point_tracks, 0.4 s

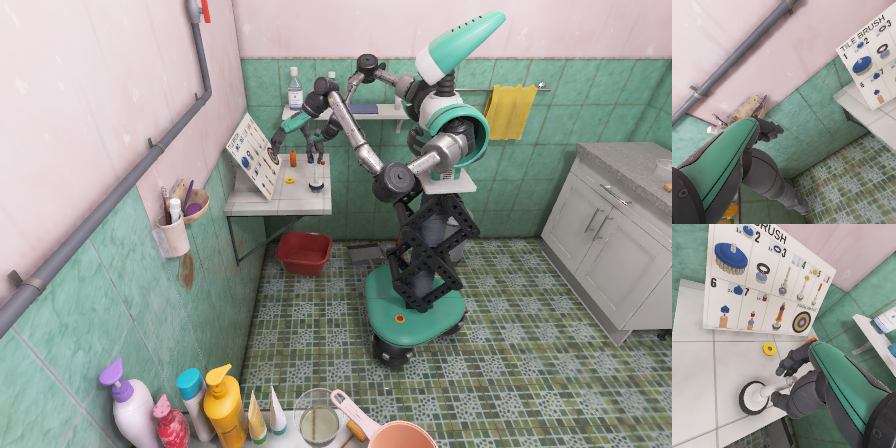R -92 -286 1540, -4 82 57, -78 -38 49, 24, tips 15 27 124, 24 65 126, 6 67 125, -10 43 58, -22 42 52. L -132 -238 1107, 0 81 59, 100 -1 2, 96, tips 15 12 123, 21 -106 124, 4 -106 125, -13 -107 122, -28 -104 102. Base. Camera 1660, 1 -81 -59
0: (314.6, 132.7, 1.472)
1: (318.0, 160.2, 1.530)
2: (310.7, 157.4, 1.551)
3: (0.015, 0.027, 0.124)
4: (0.024, 0.065, 0.126)
5: (0.006, 0.067, 0.125)
6: (-0.010, 0.043, 0.058)
7: (-0.022, 0.042, 0.052)
10: (291.2, 111.4, 1.036)
11: (312.0, 148.6, 1.109)
12: (275.7, 148.9, 1.106)
13: (0.015, 0.012, 0.123)
14: (0.021, -0.106, 0.124)
15: (0.004, -0.106, 0.125)
16: (-0.013, -0.107, 0.122)
17: (-0.028, -0.104, 0.102)
base: (0.000, 0.000, 0.000)

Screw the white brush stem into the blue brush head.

0: (314.4, 132.2, 1.476)
1: (320.1, 158.1, 1.548)
2: (309.4, 158.9, 1.538)
3: (0.015, 0.024, 0.124)
4: (0.024, 0.068, 0.126)
5: (0.006, 0.069, 0.125)
6: (-0.010, 0.041, 0.064)
7: (-0.022, 0.040, 0.058)
10: (291.3, 111.6, 1.037)
11: (312.1, 148.8, 1.109)
12: (275.8, 149.0, 1.107)
